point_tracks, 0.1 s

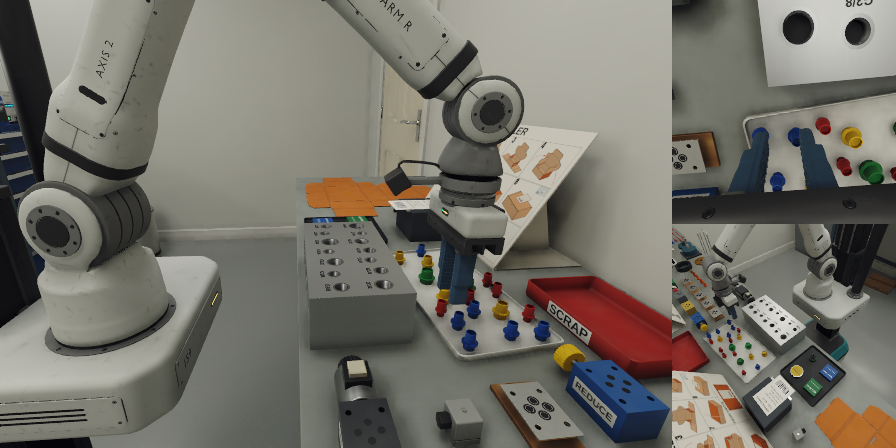R 155 85 453, -2 94 35, -11 -35 93, 27. Base. Camera 1114, 1 -94 -34
0: (464.7, 200.0, 0.411)
1: (458.8, 295.9, 0.431)
2: (443.7, 277.7, 0.474)
base: (0.000, 0.000, 0.000)

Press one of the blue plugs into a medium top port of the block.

0: (484.5, 225.2, 0.396)
1: (478.0, 323.7, 0.415)
2: (460.6, 302.3, 0.459)
